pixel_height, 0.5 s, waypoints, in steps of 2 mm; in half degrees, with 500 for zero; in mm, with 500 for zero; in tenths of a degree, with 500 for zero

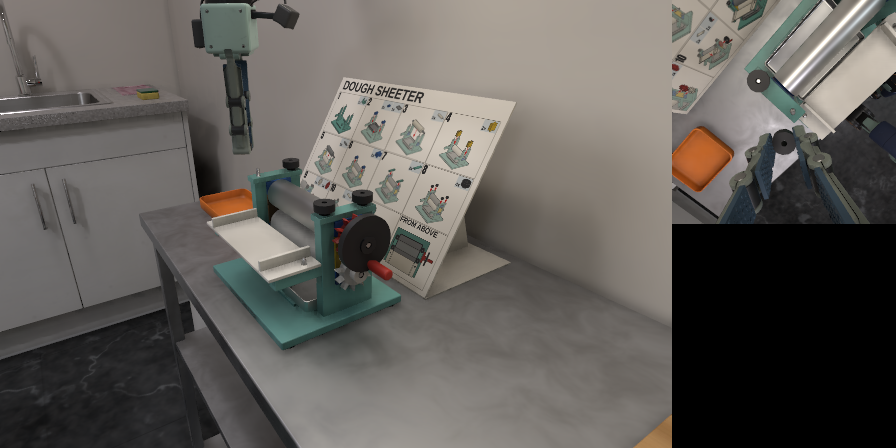R -144 158 698, 0 100 1, 3 1 -100, 24. Base. Camera 1171, -1 40 92, 100 2 0

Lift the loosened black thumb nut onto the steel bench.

R226168478499618501476 B500500500
